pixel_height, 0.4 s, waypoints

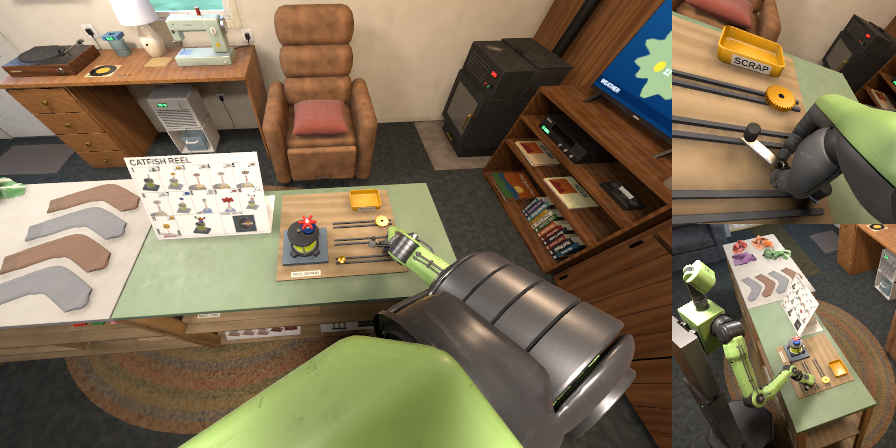R 177 734 399, -13 99 4, 33 0 94, 4, tips 15 33 124, 16 60 125, 7 44 63, -10 42 56. Base. Head -31 56. Camera 759, 0 83 56, 100 0 0

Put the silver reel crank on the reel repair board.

R384246024500500500501t500498500i500501500m500499500r500500501 B500500500 E500500
